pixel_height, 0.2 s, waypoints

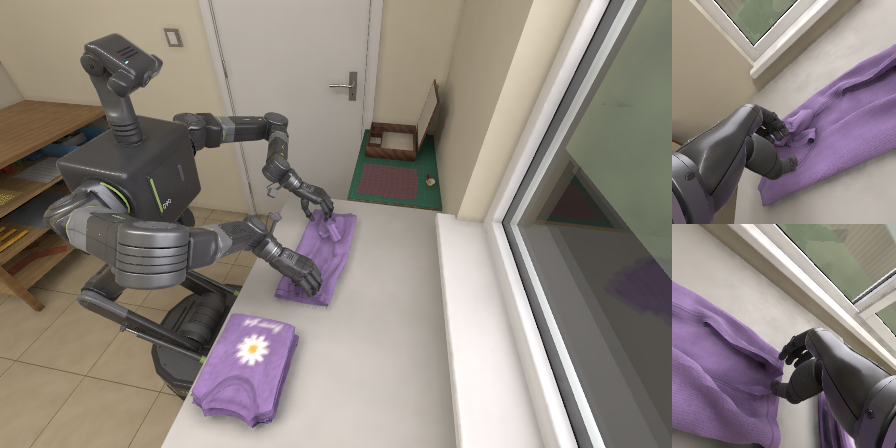R -77 699 534, 19 98 -6, 93 -19 -30, 34, tips 15 22 124, 21 71 125, 4 72 126, -13 72 121, -28 74 109. L -54 688 810, 20 98 -5, -95 21 22, 34, tips 15 -22 124, 21 -71 125, 4 -71 125, -12 -72 121, -28 -74 109. Base. Camera 749, 1 66 75, 100 -1 0

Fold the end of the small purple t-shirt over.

R304280059502497508499t500500500l500500500 L316215069502500508501t500500500i500499500m500499501l500500500 B500500500
